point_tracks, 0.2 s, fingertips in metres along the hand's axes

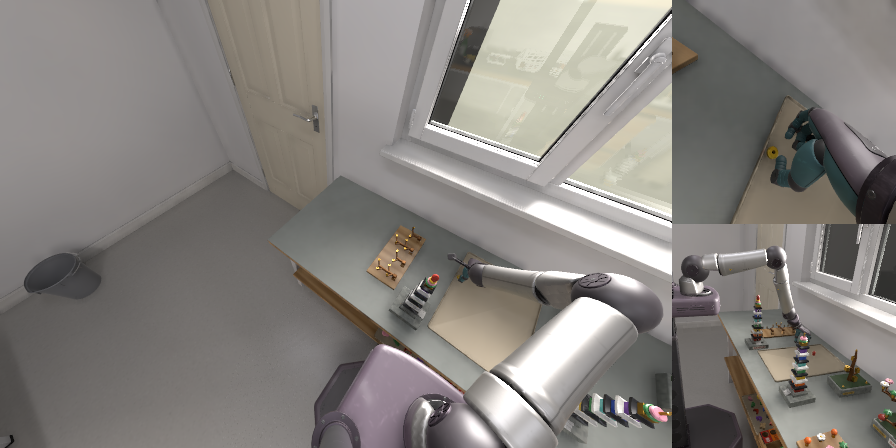R 543 216 956, 0 60 80, 66 -60 45, 17, tips 17 25 106, 17 69 108, 6 44 74, -10 40 66, -21 39 59. Base. Camera 933, 0 -60 -80
0: (476.4, 260.3, 0.861)
1: (460.5, 276.5, 0.948)
2: (463.9, 270.5, 0.965)
3 thumb: (0.017, 0.025, 0.106)
4 index: (0.017, 0.069, 0.108)
5 middle: (0.006, 0.044, 0.074)
6 ring: (-0.010, 0.040, 0.066)
7 little: (-0.021, 0.039, 0.059)
base: (0.000, 0.000, 0.000)

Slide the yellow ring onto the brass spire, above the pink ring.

0: (475.8, 261.1, 0.865)
1: (459.9, 277.1, 0.953)
2: (463.4, 271.1, 0.969)
3 thumb: (0.018, 0.024, 0.107)
7 little: (-0.021, 0.039, 0.060)
